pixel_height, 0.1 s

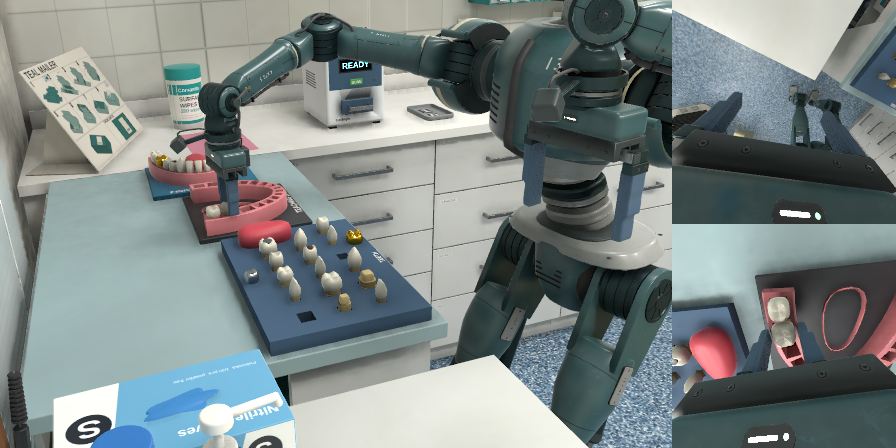R -225 471 1202, -1 100 0, -46 0 89, 37. L 252 279 665, 0 100 0, -52 0 85, 110. Base. Camera 530, -1 40 92, 100 3 0

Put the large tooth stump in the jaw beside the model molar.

R228202064500500500506 L574210251 B500500500
